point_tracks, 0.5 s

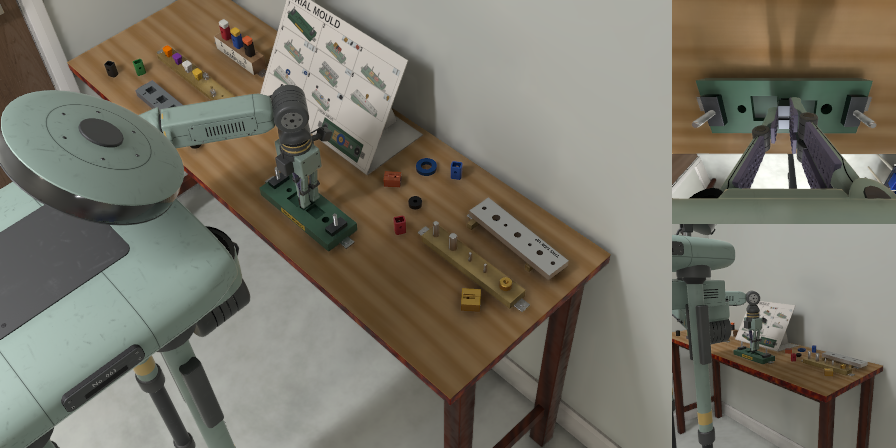R -65 -65 1871, 10 64 76, 66 54 -53, 13. Base. Camera 1437, -9 -64 -76
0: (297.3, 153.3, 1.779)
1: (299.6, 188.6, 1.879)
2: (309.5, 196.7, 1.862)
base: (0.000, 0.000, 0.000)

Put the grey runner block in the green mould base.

0: (297.7, 155.7, 1.785)
1: (301.8, 192.4, 1.882)
2: (307.8, 197.2, 1.871)
